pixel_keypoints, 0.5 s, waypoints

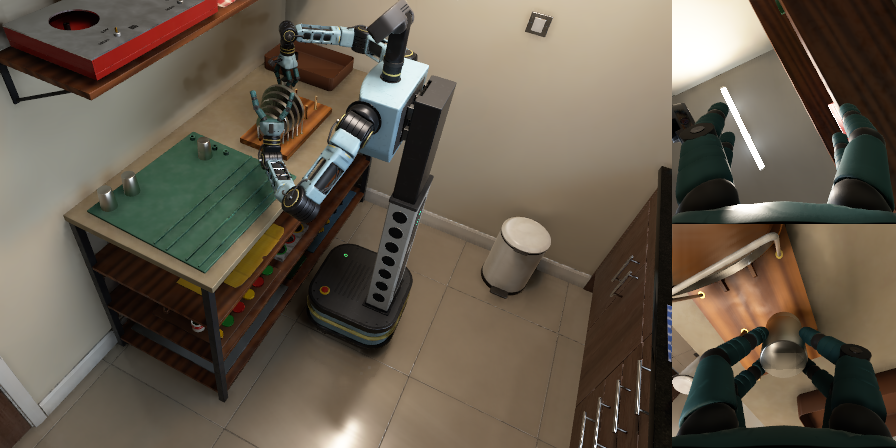R -208 -593 2106, -10 69 72, -66 -58 47, 30, tips 19 -23 131, 19 23 131, -19 22 131, -19 -23 130. L -215 -435 1700, 5 -96 -27, -100 -4 -7, 112, tips 19 66 131, 19 -66 131, -19 -66 131, -19 66 131. Base. Camera 2128, 10 -69 -72

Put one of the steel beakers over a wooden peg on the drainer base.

R451271523452311524447305520t499509497i501486495m501486495r501513496 L435361500t500500500i500500500m500500500r500500500 B500500500
